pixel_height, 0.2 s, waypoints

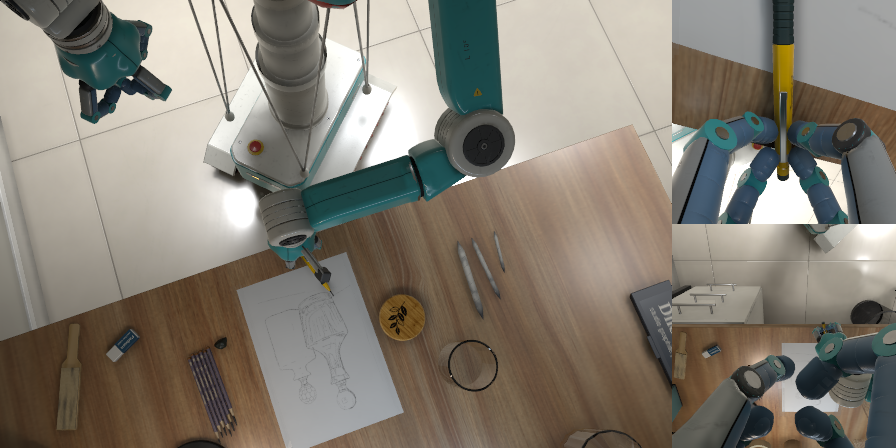R -244 619 302, 0 100 0, 90 0 -43, 5, tips 0 0 123, 19 0 93, 0 19 93, -19 0 93. L -75 1015 185, -1 100 0, -14 -1 -99, 13, tips 0 12 122, 14 0 123, 0 -14 122, -13 0 123. Camera 1027, 0 98 21, 100 0 0

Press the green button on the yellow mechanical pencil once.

R131090404500500500501t500500500i501500498m500500497r499500498 L295243017501501500487t500495498i492500496m499504498r507500496
